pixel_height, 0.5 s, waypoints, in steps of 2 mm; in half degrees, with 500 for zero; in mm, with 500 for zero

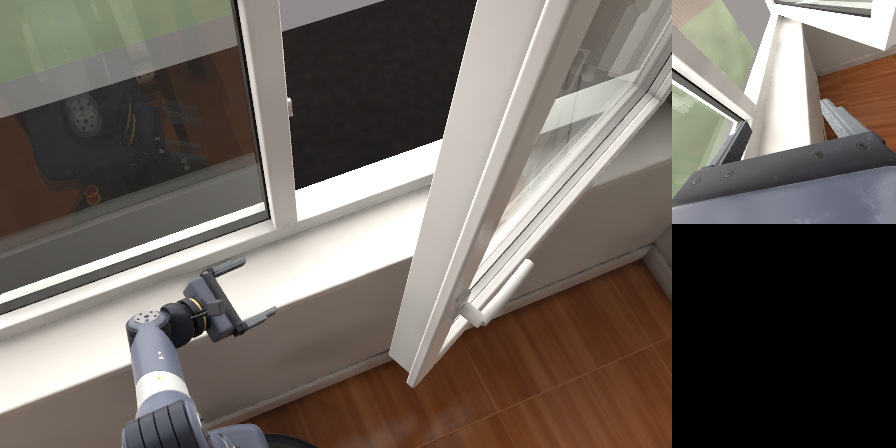R -141 1236 503, 70 43 57, 55 17 -82, 99. Camera 2365, 1 89 46, 100 -1 0

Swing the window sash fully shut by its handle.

R296296548505497530496
